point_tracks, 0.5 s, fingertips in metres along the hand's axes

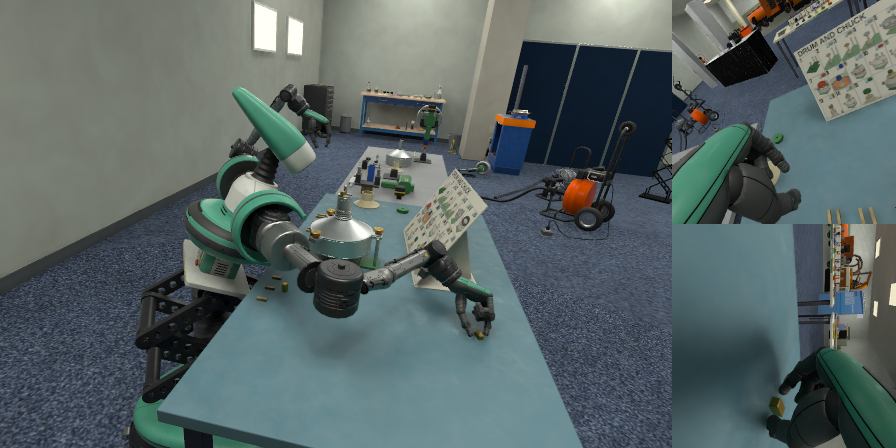R 356 266 994, 6 94 -33, 98 0 19, 15, tips 15 26 124, 15 68 125, 7 43 75, -10 40 66, -21 39 59. L -56 -308 1528, 8 95 30, -99 12 -13, 11, tips 15 -28 125, 15 -66 125, 7 -43 74, -10 -40 66, -21 -39 60. Base. Camera 598, 8 -93 -37
0: (469.0, 282.0, 1.034)
1: (470.9, 329.8, 0.990)
2: (483.6, 329.1, 0.997)
3 thumb: (0.015, 0.026, 0.124)
4 index: (0.015, 0.068, 0.125)
5 middle: (0.007, 0.043, 0.075)
6 ring: (-0.010, 0.040, 0.066)
7 little: (-0.021, 0.039, 0.059)
10: (317.6, 110.8, 1.493)
11: (316.3, 143.4, 1.526)
12: (324.3, 142.7, 1.530)
13 thumb: (0.015, -0.028, 0.125)
14 index: (0.015, -0.066, 0.125)
15 middle: (0.007, -0.043, 0.074)
16 ring: (-0.010, -0.040, 0.066)
17 little: (-0.021, -0.039, 0.060)
base: (0.000, 0.000, 0.000)

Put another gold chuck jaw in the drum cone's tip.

0: (469.0, 281.9, 1.033)
1: (473.1, 329.6, 0.991)
2: (481.5, 329.2, 0.996)
3 thumb: (0.015, 0.032, 0.124)
4 index: (0.016, 0.058, 0.126)
5 middle: (0.006, 0.043, 0.075)
10: (317.6, 110.8, 1.492)
11: (316.3, 143.4, 1.526)
12: (324.3, 142.7, 1.530)
13 thumb: (0.015, -0.028, 0.124)
14 index: (0.015, -0.066, 0.126)
15 middle: (0.006, -0.043, 0.074)
17 little: (-0.021, -0.039, 0.059)
